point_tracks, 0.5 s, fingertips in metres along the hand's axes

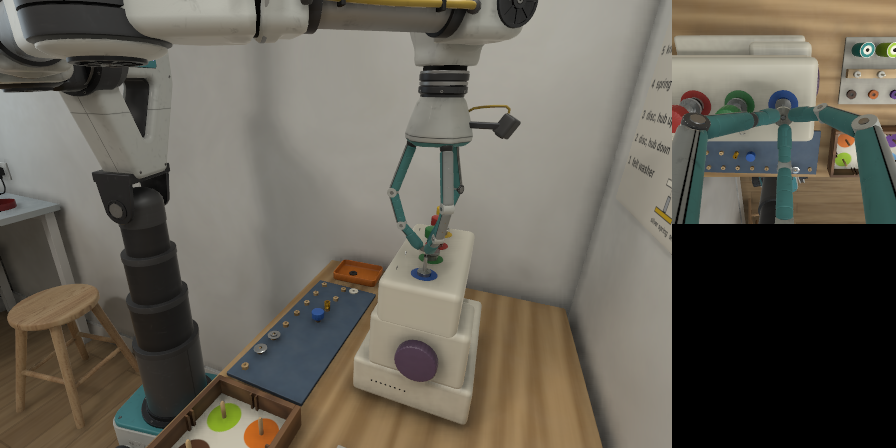R 132 28 523, -1 93 36, -81 21 -55, 10, tips 0 -12 198, 11 6 199, -8 6 199. Base. Camera 500, 1 -93 -36
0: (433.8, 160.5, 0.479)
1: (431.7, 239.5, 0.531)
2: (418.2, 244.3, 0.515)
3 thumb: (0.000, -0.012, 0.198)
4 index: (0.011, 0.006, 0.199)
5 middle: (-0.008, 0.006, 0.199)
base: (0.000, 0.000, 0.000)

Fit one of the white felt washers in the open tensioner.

0: (432.8, 174.4, 0.486)
1: (428.7, 251.9, 0.535)
2: (419.7, 255.3, 0.524)
3 thumb: (0.000, -0.001, 0.194)
4 index: (-0.006, -0.003, 0.192)
5 middle: (0.007, -0.004, 0.192)
